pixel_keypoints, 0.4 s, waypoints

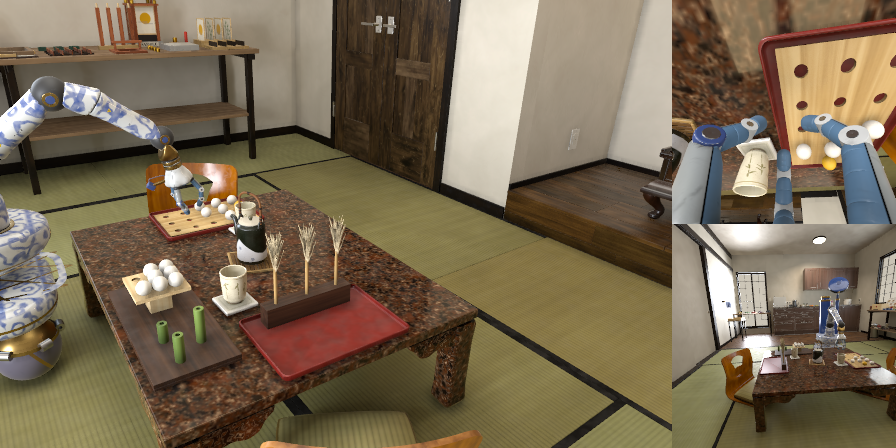R -497 -61 1769, 21 84 49, 5 -51 86, 46, tips 0 -31 146, 27 15 147, -27 15 147. Base. Camera 1099, 2 -91 -40

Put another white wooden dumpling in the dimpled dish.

R354418569364467572366456565t500500500i499500500m500500500 B500500500
